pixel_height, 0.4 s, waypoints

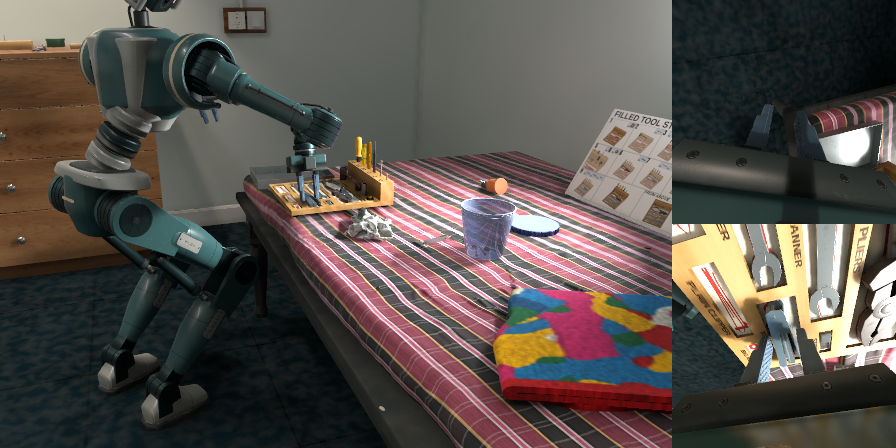R -78 536 1703, 9 95 -29, 94 1 33, 32. L -447 393 2175, 23 94 26, 97 -22 -7, 28. Base. Camera 575, 0 34 94, 100 0 0

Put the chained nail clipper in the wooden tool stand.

R309191053500500500499 L210118182 B500500500
